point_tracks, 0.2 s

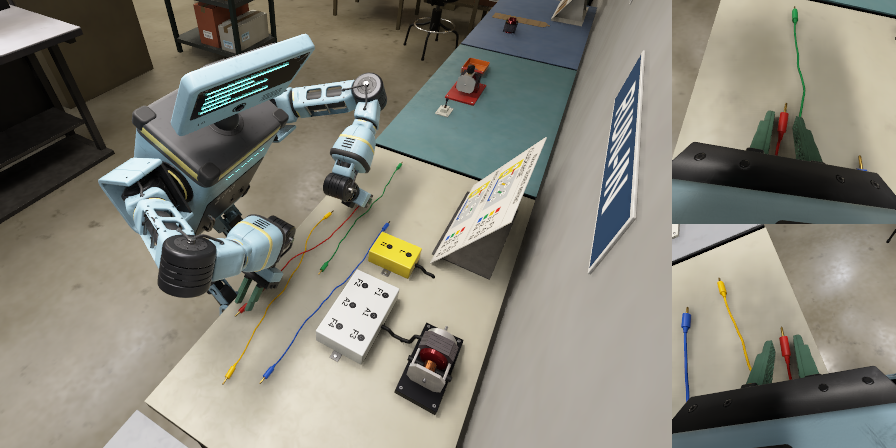R -241 207 1046, -44 89 12, -79 -45 41, 27. L 95 -88 1339, 42 10 90, 78 47 -42, 27. Base. Camera 929, 2 -69 -72
0: (262.7, 261.5, 1.032)
1: (250.0, 306.3, 1.037)
2: (237.5, 296.9, 1.056)
10: (349.4, 190.9, 1.231)
11: (368.9, 200.1, 1.330)
12: (357.6, 194.0, 1.349)
base: (0.000, 0.000, 0.000)

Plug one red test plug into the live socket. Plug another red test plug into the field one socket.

0: (262.9, 263.1, 1.037)
1: (250.3, 307.6, 1.041)
2: (237.9, 298.2, 1.061)
10: (349.3, 192.4, 1.236)
11: (368.8, 201.4, 1.334)
12: (357.5, 195.3, 1.354)
